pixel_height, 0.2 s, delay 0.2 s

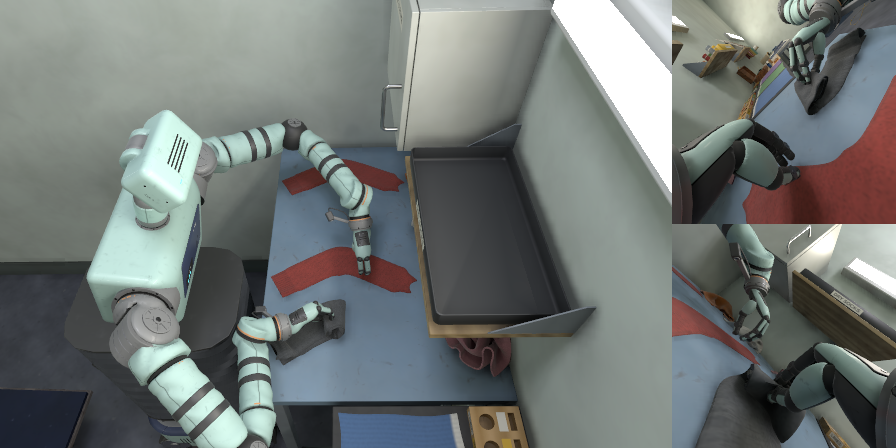R -46 1029 544, 62 74 24, 69 -67 27, 1, tips 13 29 105, 18 42 105, 4 42 106. L 45 1033 689, 3 99 -14, -20 15 97, 9, tips 13 -29 104, 18 -50 105, 3 -50 105. Base. Camera 1072, -2 77 63, 100 2 0

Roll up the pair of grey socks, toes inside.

R327314042500500500499t505538478i496474485m501485491 L361267038500500500501t500500500i500500500 B500500500
